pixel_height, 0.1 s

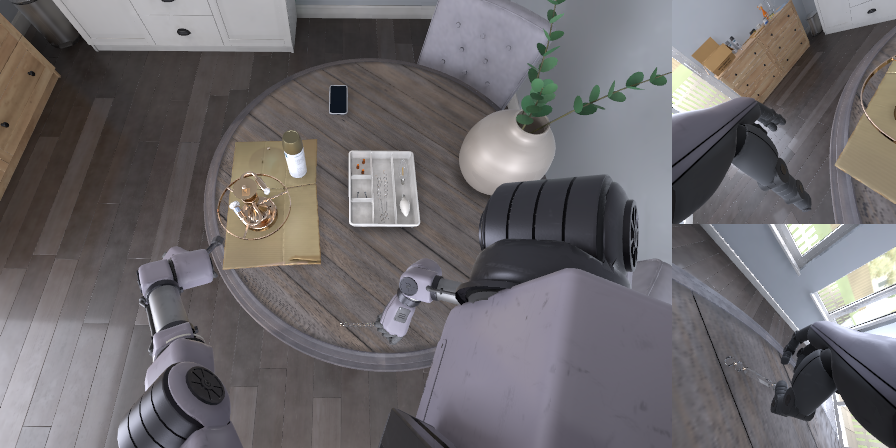R 145 934 64, -34 94 1, -21 -7 -98, 13, tips 16 27 108, 23 66 109, 5 43 74, -11 40 66, -27 38 59. L -384 813 206, 0 100 0, 91 0 -41, 96, tips 15 12 123, 26 -105 124, 5 -106 125, -16 -106 122, -40 -102 103. Base. Camera 983, 0 93 37, 100 0 0

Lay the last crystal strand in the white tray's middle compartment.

R384324021500499500501t500500500i500500500m500500500r500500500l500500500 L194265171 B500500500
